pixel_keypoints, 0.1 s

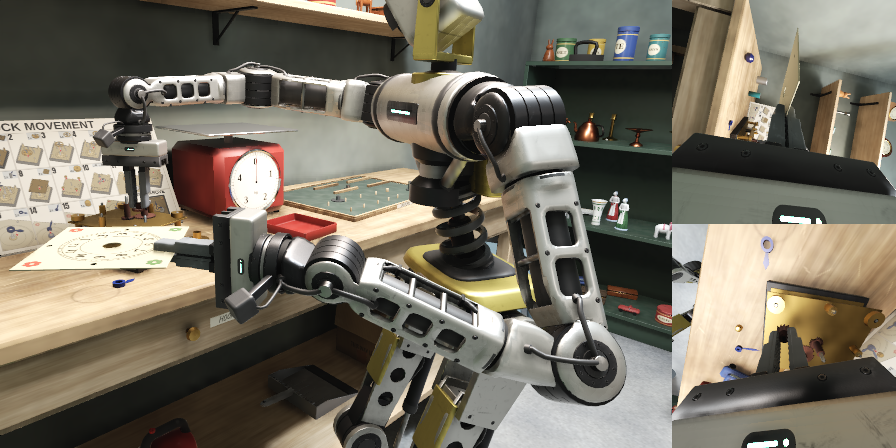R -393 -46 989, -3 96 27, -100 -4 2, 12. L -204 31 598, -97 -9 21, 3 -96 -27, 1. Base. Camera 370, 3 -96 -27

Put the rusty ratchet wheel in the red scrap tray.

R300373500310464500300464500 L425553500332526501333546499 B484500514
